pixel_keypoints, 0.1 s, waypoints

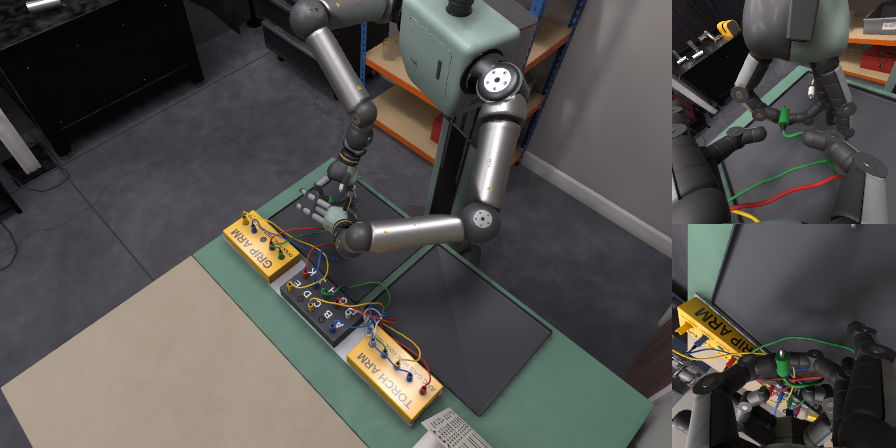R -21 -63 1523, -37 80 47, 91 23 34, 6, tips 0 -14 127, 23 78 145, 0 9 130, -23 77 145. L -11 -56 1488, -21 -45 87, 92 22 34, 36, tips 0 28 129, 23 -102 129, 0 -26 131, -23 -103 129. Base. Camera 1271, -1 -59 -81

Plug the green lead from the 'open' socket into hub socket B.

R507417499489466500495468498t500516491i500500500m500473479r500500500 L501496489499470488484468492t500500500m500500500r500501501 B500500500
